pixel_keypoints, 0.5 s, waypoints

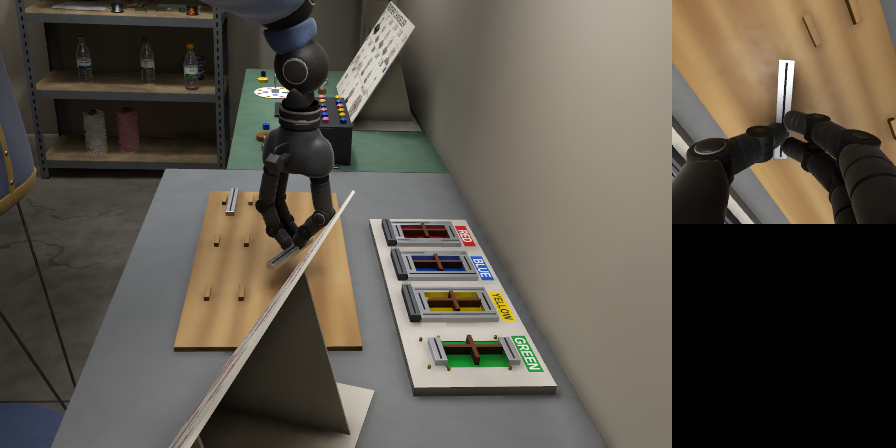R -63 16 1089, -6 90 44, -88 -25 40, 0, tips 0 -8 176, 15 9 178, -15 9 178. Base. Camera 561, 4 -90 -43

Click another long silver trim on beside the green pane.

R571454407567574407559565415t500512494i500490495m500490495 B500500500
